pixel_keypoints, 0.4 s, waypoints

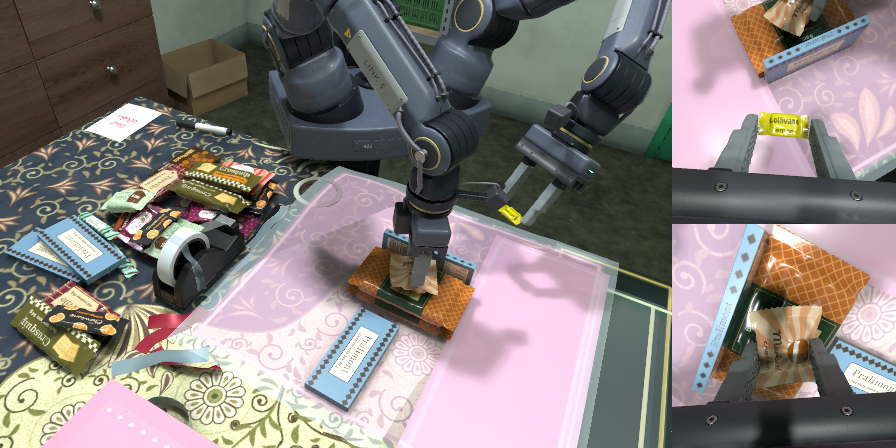R 123 64 779, -5 74 67, 0 67 -74, 44. L 288 -26 801, -50 78 36, -48 -60 64, 45. Camera 1360, 5 -75 -66

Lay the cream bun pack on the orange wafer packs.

R589481513575549509579590513 L728380500665458498692491502
